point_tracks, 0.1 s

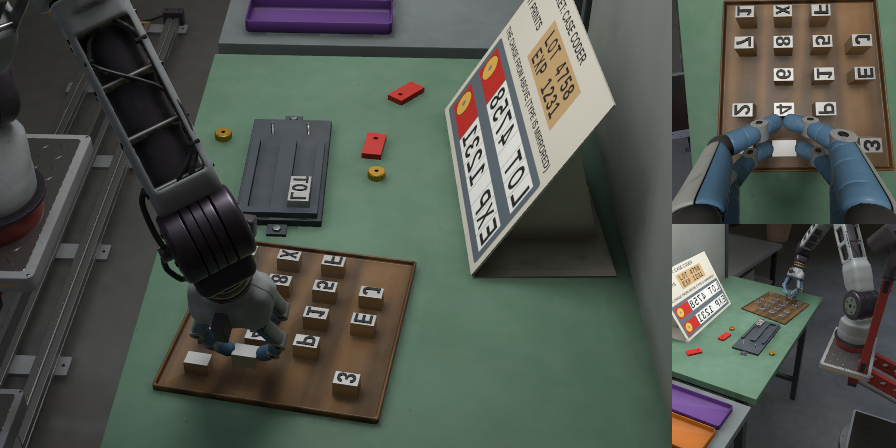R -102 129 1270, 9 48 87, 98 11 -16, 0, tips 18 -9 143, 18 7 142, -18 20 147, -18 -21 146. Camera 927, -1 -80 -60
0: (229.3, 290.1, 1.165)
1: (238.9, 332.5, 1.272)
2: (255.6, 334.8, 1.269)
3: (0.018, -0.009, 0.143)
4: (0.018, 0.007, 0.142)
5: (-0.018, 0.020, 0.147)
6: (-0.018, -0.021, 0.146)

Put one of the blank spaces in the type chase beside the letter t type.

0: (234.5, 248.1, 1.169)
1: (243.0, 293.6, 1.276)
2: (259.6, 295.8, 1.273)
4: (0.018, 0.006, 0.142)
5: (-0.018, 0.006, 0.142)
6: (-0.018, -0.007, 0.142)
